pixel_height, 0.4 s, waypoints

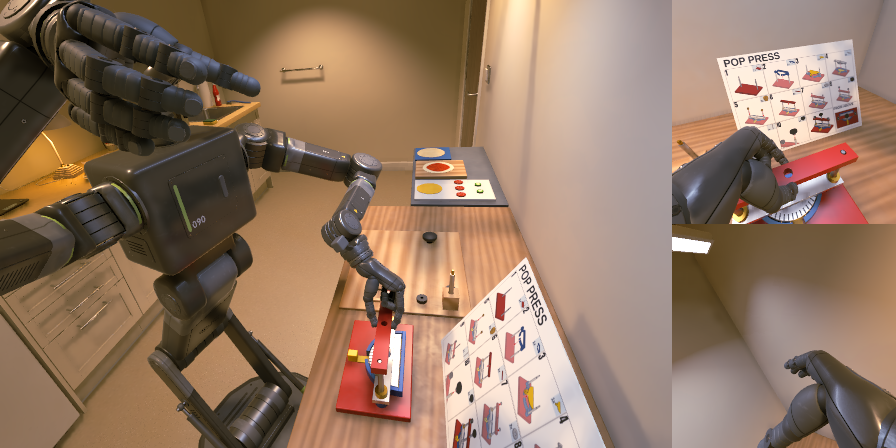R -84 31 262, 91 39 -11, -4 -18 -98, 96, tips 15 -12 123, 21 106 124, 4 106 125, -13 107 122, -28 104 102. L 50 571 546, -11 86 -50, -98 0 21, 14, tips 15 -26 124, 15 -65 126, 6 -45 63, -10 -42 56, -22 -42 50. Base. Camera 716, -5 50 86, 100 10 0

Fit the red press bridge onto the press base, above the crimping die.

R220082685 L384323136500500500486t502481495i503521493m500500500r500501501l500500500 B500500500
